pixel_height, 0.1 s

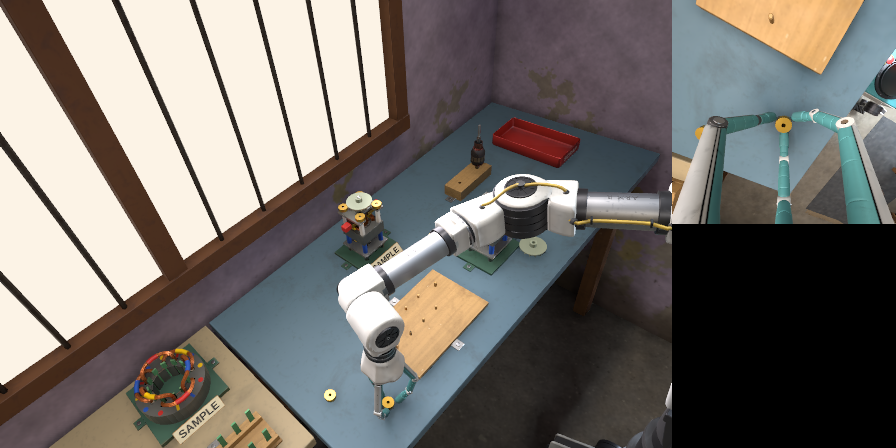R -38 990 492, 0 100 0, 65 1 -76, 27, tips 0 -20 199, 18 10 199, -17 10 200. Base. Camera 1004, -10 68 73, 99 15 0

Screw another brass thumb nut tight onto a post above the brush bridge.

R388400015500500500493t500504500i496498500m502498500 B500500500
